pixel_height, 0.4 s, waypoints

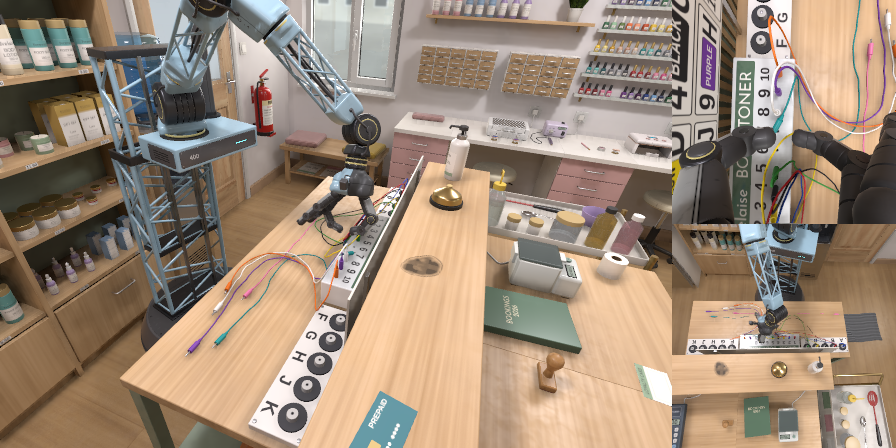R 50 535 827, -10 93 -36, -93 5 37, 19, tips 0 -22 158, 30 125 157, 0 20 160, -30 125 157. Camera 682, 2 52 85, 100 -4 0

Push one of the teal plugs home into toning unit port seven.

R348236137544521491501t500500500i500500500m500500500r500500500
